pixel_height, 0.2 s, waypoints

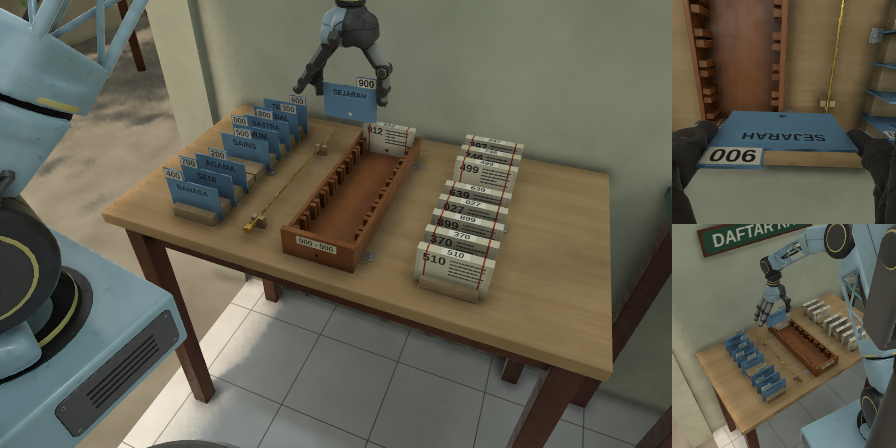R 22 425 951, -1 100 0, -91 -1 41, 121, tips 0 -74 176, 30 110 169, 0 71 179, -30 101 173. Base. Camera 613, -1 64 77, 100 2 0

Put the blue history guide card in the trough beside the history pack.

R373093174500500499485t500503501i500502499m500492501r500500500 B500500500
